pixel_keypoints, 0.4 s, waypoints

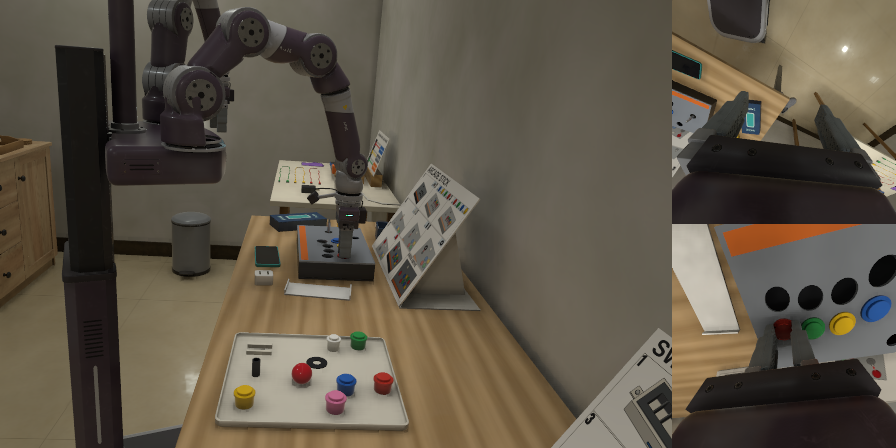R 21 68 1372, -7 96 29, -8 -29 95, 23. L -368 -305 1680, -7 96 28, -41 -29 87, 94. Base. Camera 1380, 7 -96 -28

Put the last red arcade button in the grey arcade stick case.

R511469499509543494507531504 L382294500 B501500500
